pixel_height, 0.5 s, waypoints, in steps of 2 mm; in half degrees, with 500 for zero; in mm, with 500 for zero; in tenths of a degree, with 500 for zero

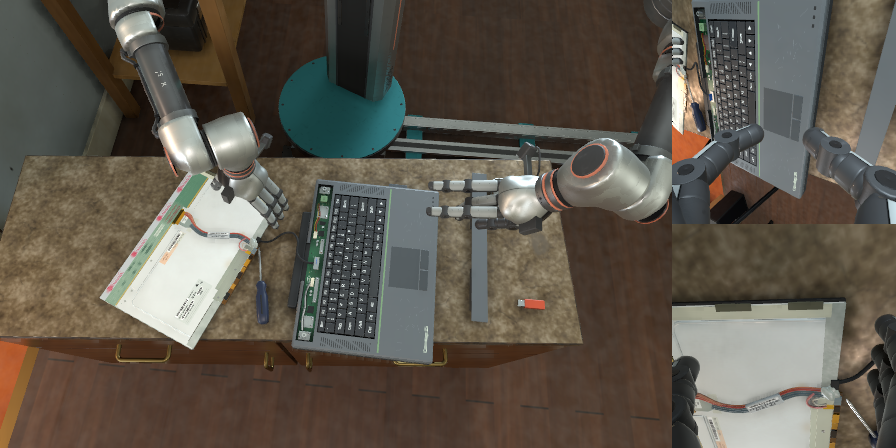R -187 873 402, -7 100 1, 90 7 -43, 126, tips 0 -75 145, 23 74 147, 0 74 146, -23 74 147. L 235 746 305, -51 86 7, 85 51 -12, 29, tips 0 24 145, 23 -102 130, 0 -23 147, -23 -102 130. Base. Camera 1568, -1 93 37, 100 1 0

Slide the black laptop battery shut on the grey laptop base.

R247201337506504506500t500500501i500500500m500500500r500500500 L472218411500500500499t500500500i500499500m500500500r500499499 B500500500
